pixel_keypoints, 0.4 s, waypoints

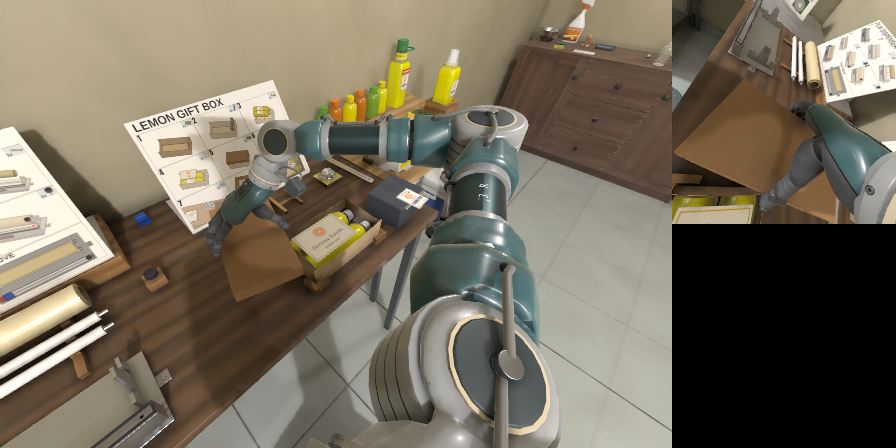R -176 33 590, 2 69 72, -89 34 -30, 96, tips 14 -27 115, 22 121 115, 4 121 116, -12 121 113, -28 112 97. Base. Head -56 45. Camera 564, 0 -70 -71

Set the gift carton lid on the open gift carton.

R441442542476508499427505572t501513505i499490505m500494503r500499500l500500500 B500500500 E501500
